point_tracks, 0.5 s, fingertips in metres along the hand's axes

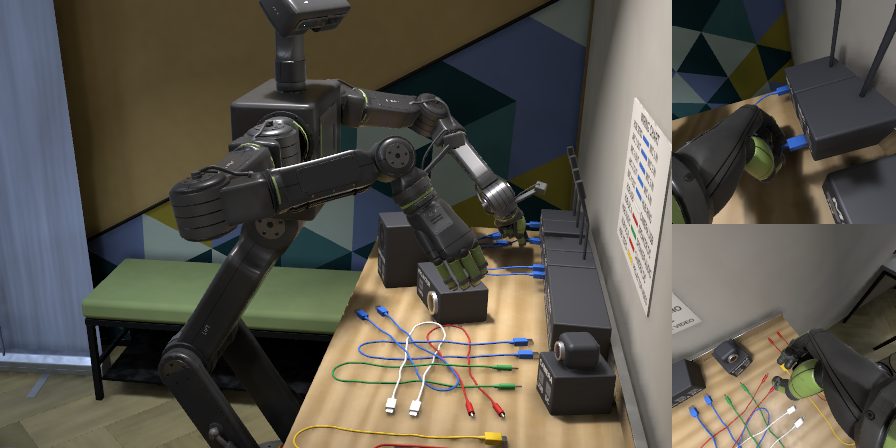R 216 71 1252, 38 65 65, 43 50 -75, 19, tips 15 30 125, 21 64 125, 4 64 125, -12 65 122, -27 67 109. L 503 55 2048, 42 86 29, -10 37 -92, 0, tips 11 -48 101, 20 -48 104, 7 -45 63, -10 -43 56, -22 -42 51. Base. Camera 794, 0 -94 -35
0: (447.7, 218.2, 1.174)
1: (462.5, 260.3, 1.267)
2: (476.1, 273.7, 1.238)
3 thumb: (0.015, 0.030, 0.125)
4 index: (0.021, 0.064, 0.125)
5 middle: (0.004, 0.064, 0.125)
6 ring: (-0.012, 0.065, 0.122)
7 little: (-0.027, 0.067, 0.109)
10: (509.8, 204.6, 2.012)
11: (526.4, 245.5, 2.038)
12: (525.5, 242.5, 2.057)
13 thumb: (0.011, -0.048, 0.101)
14 index: (0.020, -0.048, 0.104)
15 middle: (0.007, -0.045, 0.063)
16 ring: (-0.010, -0.043, 0.056)
17 little: (-0.022, -0.042, 0.051)
base: (0.000, 0.000, 0.000)

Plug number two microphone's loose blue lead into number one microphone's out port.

0: (449.5, 218.7, 1.174)
1: (463.9, 260.8, 1.267)
2: (477.6, 274.4, 1.237)
7 little: (-0.028, 0.067, 0.109)
10: (516.7, 202.6, 2.010)
11: (533.7, 243.5, 2.035)
12: (532.8, 240.6, 2.053)
13 thumb: (0.023, -0.070, 0.084)
14 index: (0.026, -0.023, 0.082)
15 middle: (0.007, -0.044, 0.063)
17 little: (-0.021, -0.041, 0.052)
